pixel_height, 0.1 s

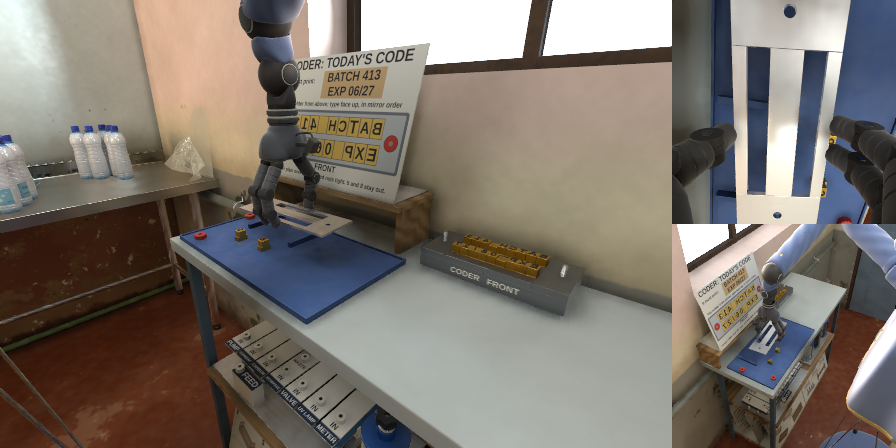R -103 232 682, 0 100 1, -64 1 -77, 87, tips 0 -57 177, 15 52 178, -15 52 178. Base. Camera 320, -1 36 93, 100 2 0

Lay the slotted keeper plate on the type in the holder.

R308213088501502499485t500514499i500488499m500487499 B500500500
